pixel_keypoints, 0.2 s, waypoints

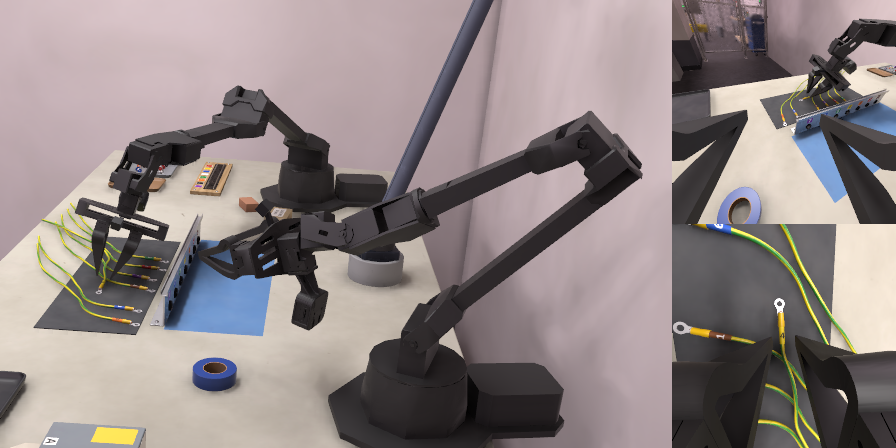R -383 77 1358, -32 94 5, -94 -31 -17, 21. L -156 36 1107, -87 9 49, 45 -25 86, 66. Camera 563, 8 -94 -32

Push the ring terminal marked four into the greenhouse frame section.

R292474501282581501258570501 L459527500402525500367551500
